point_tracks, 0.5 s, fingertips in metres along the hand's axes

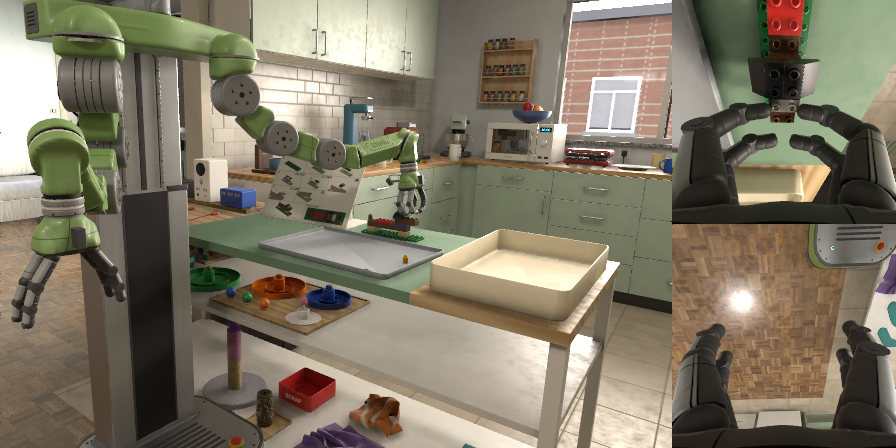R -434 131 817, -3 98 21, 61 -15 78, 126, tips 18 -74 147, 18 74 147, -18 74 147, -18 -74 147. L 267 -30 1708, 12 98 13, 58 -17 79, 25, tips 18 20 131, 18 -21 132, -18 -14 129, -18 14 129. Base. Camera 407, 3 -98 -21
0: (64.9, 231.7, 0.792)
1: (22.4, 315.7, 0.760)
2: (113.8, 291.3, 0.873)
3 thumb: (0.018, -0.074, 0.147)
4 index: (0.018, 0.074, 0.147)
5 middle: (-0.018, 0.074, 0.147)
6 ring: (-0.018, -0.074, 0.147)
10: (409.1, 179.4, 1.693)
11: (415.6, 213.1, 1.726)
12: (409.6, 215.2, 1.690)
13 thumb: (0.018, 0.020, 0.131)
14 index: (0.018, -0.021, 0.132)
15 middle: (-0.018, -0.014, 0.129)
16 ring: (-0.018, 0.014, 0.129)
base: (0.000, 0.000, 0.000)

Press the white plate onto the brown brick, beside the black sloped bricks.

0: (64.9, 231.7, 0.792)
1: (22.5, 315.8, 0.760)
2: (113.9, 291.2, 0.873)
10: (409.2, 180.4, 1.694)
11: (413.8, 214.6, 1.721)
12: (409.8, 215.8, 1.697)
13 thumb: (0.018, 0.016, 0.129)
14 index: (0.018, -0.014, 0.129)
15 middle: (-0.018, -0.014, 0.130)
16 ring: (-0.018, 0.015, 0.129)
